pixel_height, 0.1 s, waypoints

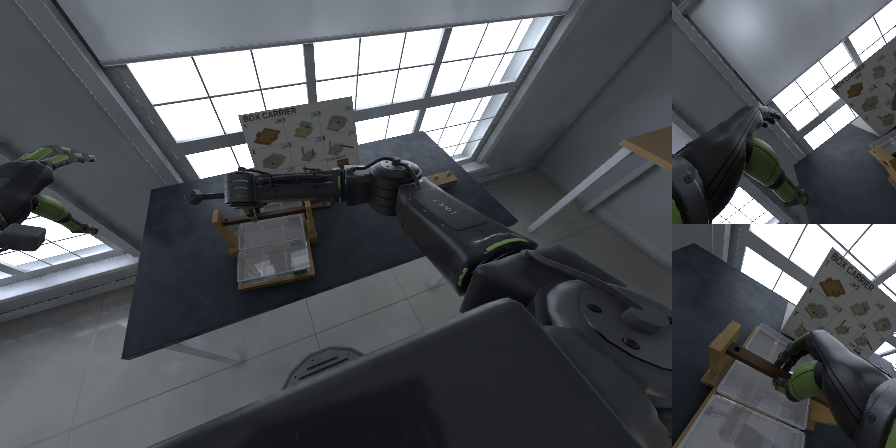R -237 511 411, -9 100 -3, -20 1 98, 11, tips 15 32 124, 24 58 125, 6 58 125, -10 42 56, -22 41 51. L -457 303 291, -7 82 57, 11 57 -81, 96, tips 15 20 118, 21 -114 120, 4 -114 121, -13 -115 117, -28 -112 97. Base. Camera 660, 0 81 59, 100 0 0

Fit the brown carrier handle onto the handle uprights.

R251214148500500501489t502520493i498492497m499490495r500500500l500500500 L089193357500500500500t501500500i500500500m500500500l500499499 B500501500
